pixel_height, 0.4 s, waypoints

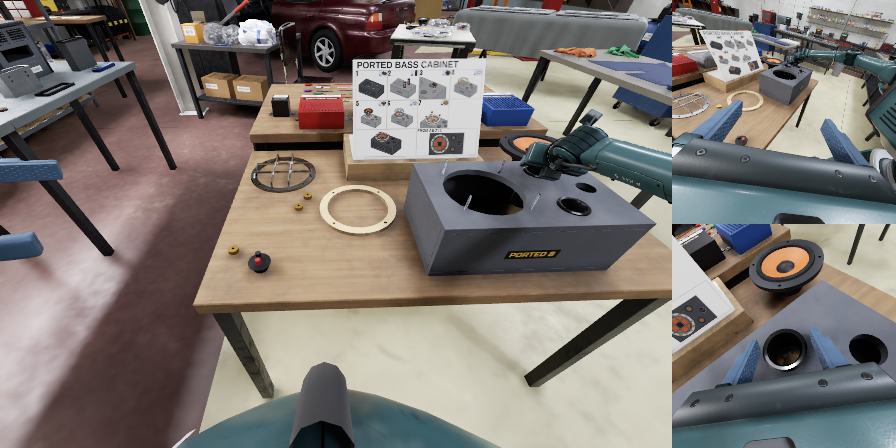R 518 358 605, 37 60 71, 89 1 -46, 70. L -287 161 205, 86 22 47, 47 5 -88, 110. Base. Head -2 43. Camera 534, 0 68 74, 100 0 0

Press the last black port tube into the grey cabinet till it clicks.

R542163181500500500475 L032202373
